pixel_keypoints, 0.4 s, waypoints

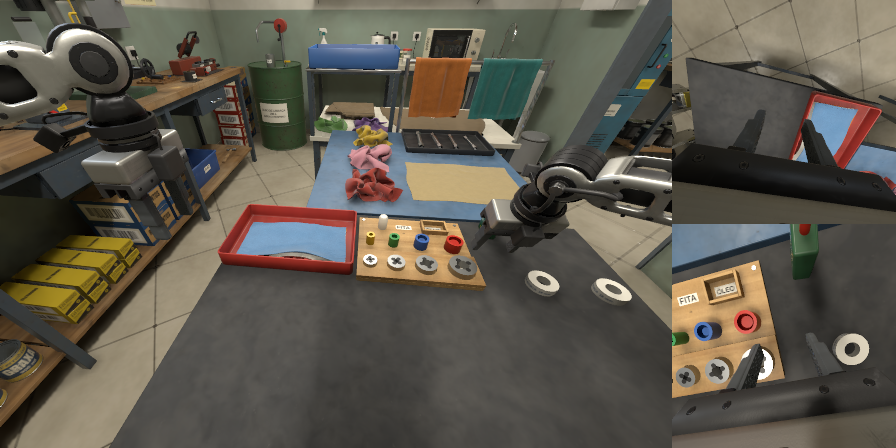R 325 43 522, 3 53 85, 99 7 -8, 60. L -253 -8 395, 1 78 63, 10 -63 77, 50. Base. Head 0 39. Camera 436, 0 -78 -63

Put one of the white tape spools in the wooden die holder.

R762512460691562455738568453 L299379500 E500500
